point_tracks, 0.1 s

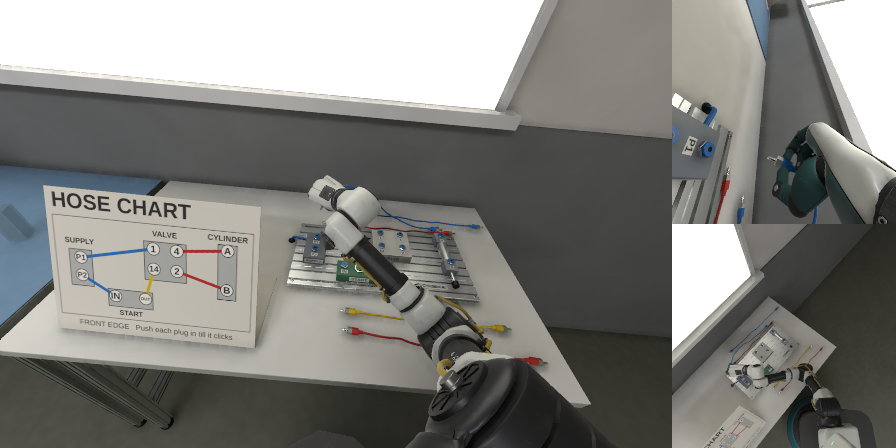R -30 -66 750, 8 5 100, -85 -52 10, 2, tips 18 35 106, 18 59 108, 6 44 63, -10 42 56, -22 42 51. Base. Head -41 36. Camera 565, 7 -76 -65
0: (319.0, 193.9, 0.630)
1: (328.0, 202.6, 0.749)
2: (321.7, 198.8, 0.751)
3: (0.018, 0.035, 0.106)
4: (0.018, 0.059, 0.108)
5: (0.006, 0.044, 0.063)
6: (-0.010, 0.042, 0.056)
7: (-0.022, 0.042, 0.051)
base: (0.000, 0.000, 0.000)
head: (-0.715, 0.620)

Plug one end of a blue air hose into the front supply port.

0: (318.3, 203.1, 0.611)
1: (326.8, 205.7, 0.730)
2: (320.4, 202.9, 0.731)
3: (0.021, 0.055, 0.093)
4: (0.023, 0.039, 0.095)
5: (0.007, 0.045, 0.063)
6: (-0.010, 0.041, 0.057)
